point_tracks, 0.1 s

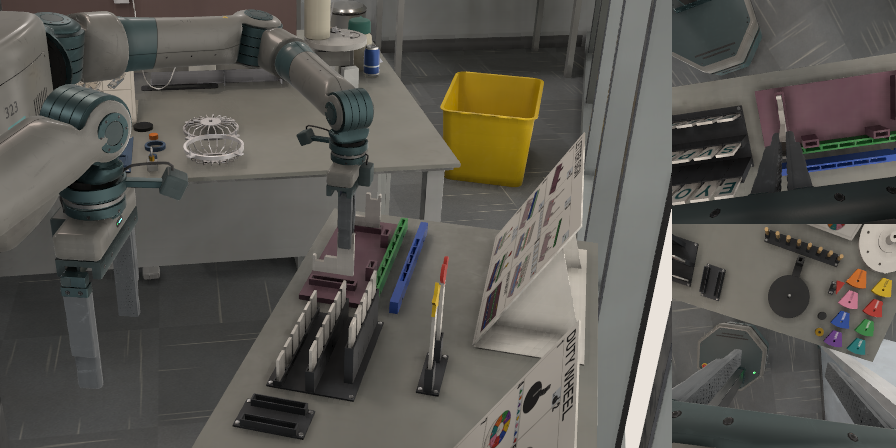R -255 130 1016, -2 89 46, -9 46 -88, 128. L 19 32 1691, -2 89 46, 25 -44 86, 7. Base. Camera 921, 2 -89 -46
0: (98.5, 244.9, 0.960)
1: (128.5, 302.8, 1.081)
2: (87.4, 378.0, 0.950)
10: (346.3, 182.0, 1.635)
11: (346.6, 236.7, 1.702)
12: (343.1, 243.3, 1.679)
base: (0.000, 0.000, 0.000)

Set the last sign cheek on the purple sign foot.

0: (98.8, 244.9, 0.960)
1: (128.8, 302.9, 1.081)
2: (87.7, 378.0, 0.950)
10: (346.3, 184.2, 1.636)
11: (346.1, 239.7, 1.700)
12: (343.5, 244.5, 1.683)
base: (0.000, 0.000, -0.001)
